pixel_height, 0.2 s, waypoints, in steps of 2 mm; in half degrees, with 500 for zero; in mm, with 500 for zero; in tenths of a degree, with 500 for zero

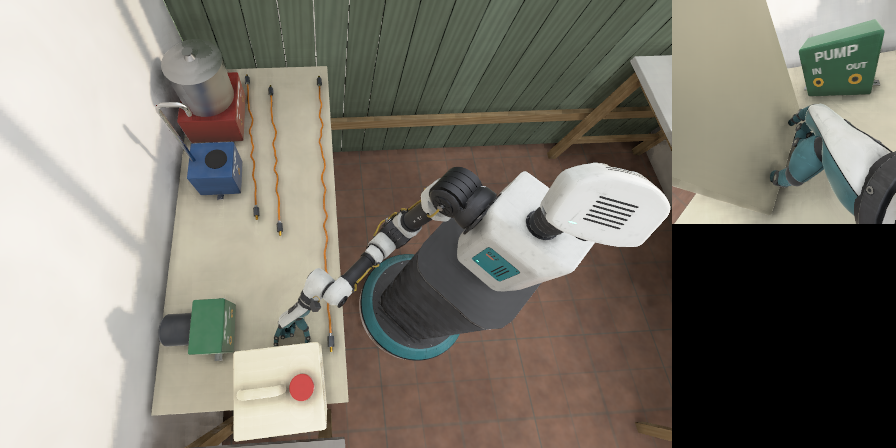R -118 1142 22, 10 58 -81, -99 -1 -12, 54, tips 8 4 124, 11 102 123, 6 44 71, -10 41 63, -22 39 57. Base. Camera 2021, 2 93 36, 100 -2 0

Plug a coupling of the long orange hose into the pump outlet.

R297353440498503500497t507497501i504490503m500500501r500500499l501500501 B500500500
